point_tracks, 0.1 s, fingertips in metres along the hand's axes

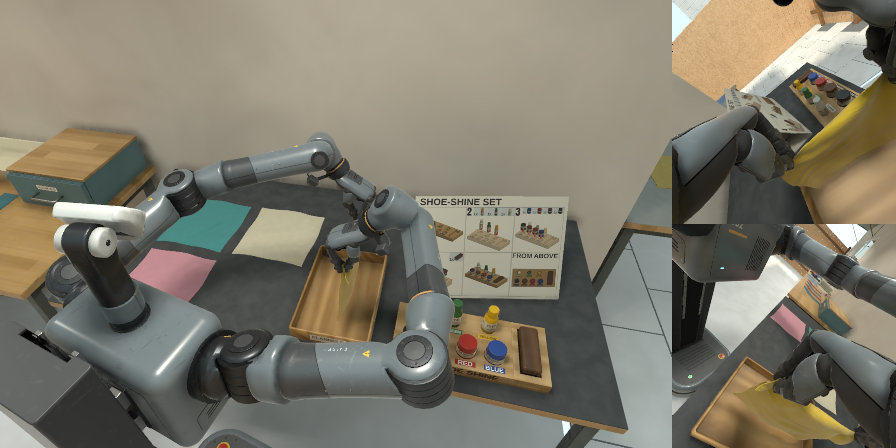R 15 101 1004, 0 74 67, -97 -17 19, 0, tips 17 37 124, 24 50 125, 6 47 123, -14 42 56. L 65 -19 1146, 4 76 64, -96 -14 23, 0, tips 16 -37 123, 24 -47 124, 6 -43 123, -14 -43 56. Base. Camera 994, -3 -75 -66
0: (341.7, 228.4, 0.923)
1: (345.3, 266.1, 1.002)
2: (337.2, 264.5, 1.006)
3 thumb: (0.017, 0.037, 0.124)
4 index: (0.024, 0.050, 0.125)
5 middle: (0.006, 0.047, 0.123)
6 ring: (-0.014, 0.042, 0.056)
10: (358.5, 179.6, 1.069)
11: (355.1, 215.7, 1.148)
12: (362.2, 216.7, 1.144)
13 thumb: (0.016, -0.037, 0.123)
14 index: (0.024, -0.047, 0.124)
15 middle: (0.006, -0.043, 0.123)
16 ring: (-0.014, -0.043, 0.056)
base: (0.000, 0.000, 0.000)

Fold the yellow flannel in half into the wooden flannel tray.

0: (348.8, 233.5, 0.932)
1: (352.1, 270.6, 1.010)
2: (343.9, 269.0, 1.014)
3 thumb: (0.021, 0.070, 0.108)
4 index: (0.023, 0.031, 0.116)
5 middle: (0.006, 0.035, 0.116)
6 ring: (-0.013, 0.042, 0.057)
10: (364.8, 184.5, 1.076)
11: (361.2, 219.9, 1.156)
12: (368.3, 220.9, 1.151)
13 thumb: (0.021, -0.068, 0.108)
14 index: (0.023, -0.031, 0.116)
15 middle: (0.006, -0.032, 0.116)
16 ring: (-0.013, -0.043, 0.057)
